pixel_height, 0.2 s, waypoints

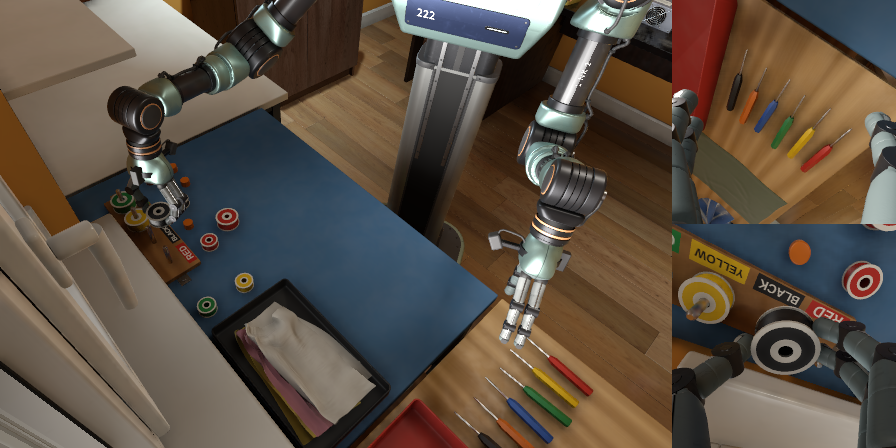R -332 735 623, -4 99 -14, 95 0 -30, 43, tips 0 -30 145, 12 30 146, -12 30 146. L 338 672 376, -15 92 -38, 33 40 85, 126, tips 0 75 145, 12 -74 147, -12 -74 147. Base. Camera 837, 4 77 63, 100 -5 0

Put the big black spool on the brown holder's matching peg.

R148212100498496502485t500515496i500487497m500486497 L511309165500500500500t500500500i500501499m500501500 B500500500
